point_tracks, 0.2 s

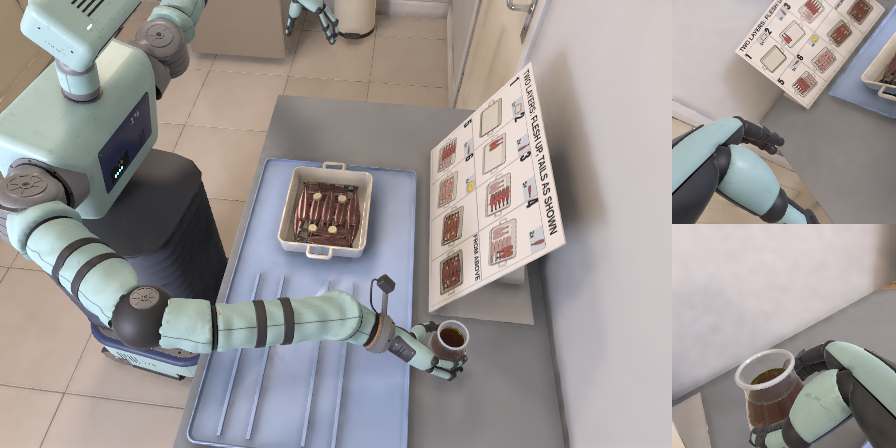R 190 203 818, 77 -3 63, 46 72 -53, 53, tips 12 8 104, 18 73 105, 3 74 105. L -55 -408 1042, 0 59 81, -96 -21 16, 81, tips 13 10 103, 18 -89 104, 3 -90 105. Base. Camera 827, 0 -59 -81
0: (398.3, 356.9, 0.742)
1: (435.0, 324.7, 0.837)
2: (459.7, 361.0, 0.799)
3: (0.012, 0.008, 0.104)
4: (0.018, 0.073, 0.105)
5: (0.003, 0.074, 0.105)
10: (306.6, -20.9, 0.945)
11: (287.3, 30.9, 1.050)
12: (331.8, 37.9, 1.034)
13: (0.013, 0.010, 0.103)
14: (0.018, -0.089, 0.104)
15: (0.003, -0.090, 0.105)
base: (0.000, 0.000, 0.000)

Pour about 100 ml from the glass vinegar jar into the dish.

0: (398.3, 356.9, 0.739)
1: (437.7, 328.2, 0.830)
2: (457.4, 357.1, 0.800)
3: (0.014, 0.029, 0.101)
4: (0.017, 0.059, 0.104)
5: (0.003, 0.066, 0.104)
10: (306.7, -20.8, 0.945)
11: (287.4, 31.0, 1.050)
12: (331.9, 38.0, 1.034)
